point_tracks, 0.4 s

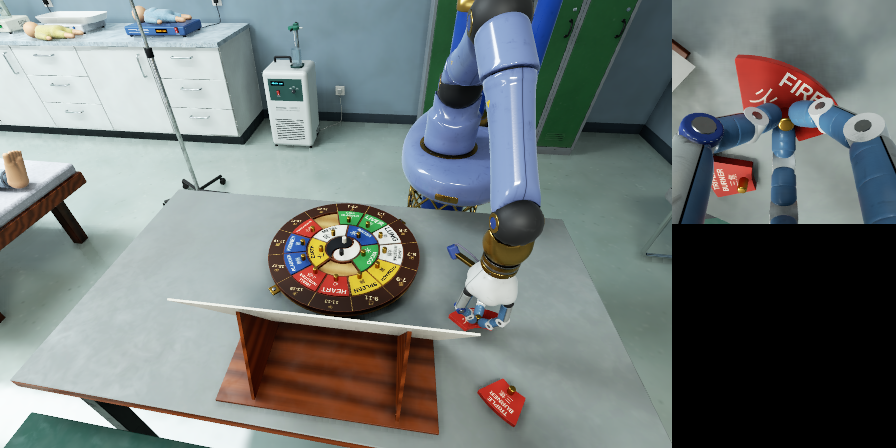R 285 186 694, 4 75 65, 100 -9 4, 7, tips 0 -11 145, 11 6 146, -9 5 146. Base. Camera 659, -3 -76 -65
0: (492.9, 276.8, 0.615)
1: (470.8, 316.7, 0.693)
2: (484.0, 315.4, 0.695)
3: (0.000, -0.011, 0.145)
4: (0.011, 0.006, 0.146)
5: (-0.009, 0.005, 0.146)
base: (0.000, 0.000, 0.000)

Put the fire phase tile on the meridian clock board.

0: (467.8, 258.3, 0.624)
1: (450.0, 297.4, 0.706)
2: (460.1, 300.4, 0.699)
3: (0.000, -0.004, 0.142)
4: (0.001, 0.000, 0.140)
5: (0.001, 0.000, 0.140)
